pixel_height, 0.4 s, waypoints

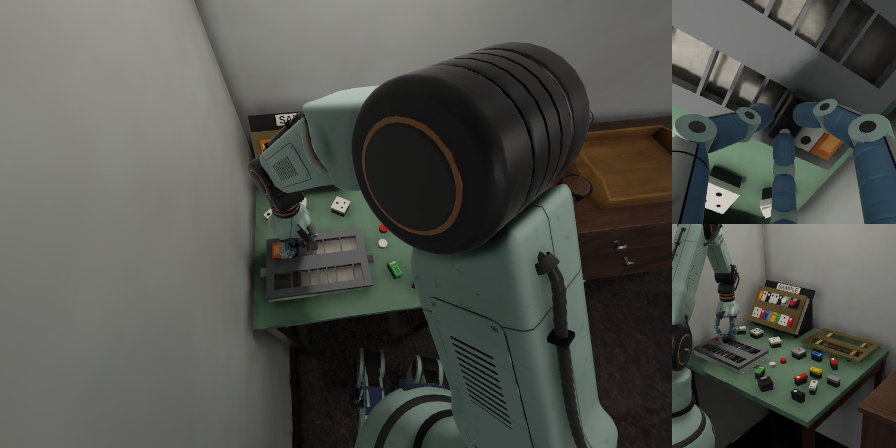R -102 602 288, 1 100 -8, -99 0 -13, 18, tips 0 -18 146, 16 8 146, -14 8 146. Base. Camera 666, 0 87 50, 100 0 0

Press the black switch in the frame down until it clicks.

R296247045500500499505t500499500i501503502m497502502 B500500500
